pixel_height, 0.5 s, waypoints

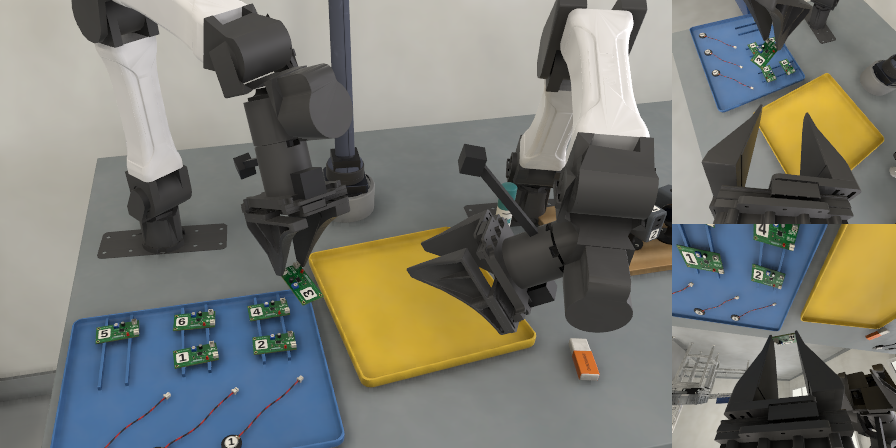R -59 482 592, 21 91 -37, 78 8 62, 29. L 98 454 566, -75 60 26, 38 8 92, 54. Camera 619, 0 58 81, 100 0 0

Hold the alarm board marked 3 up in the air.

R333252142492447496496
